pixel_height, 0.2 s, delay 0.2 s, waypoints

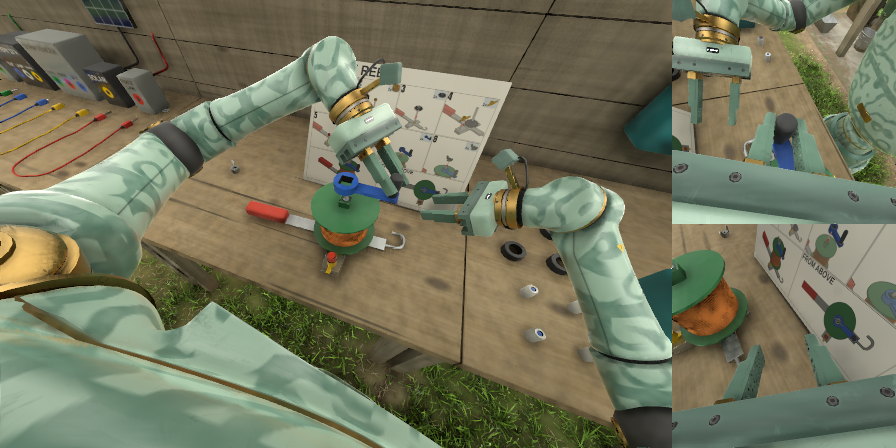R 210 367 318, -63 58 52, 64 0 77, 48. L 99 261 277, 54 58 -61, -75 0 -66, 20. Base. Camera 455, 0 80 60, 100 0 0

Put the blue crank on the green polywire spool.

R432206087499500500500 L393188183500499500480 B500500500
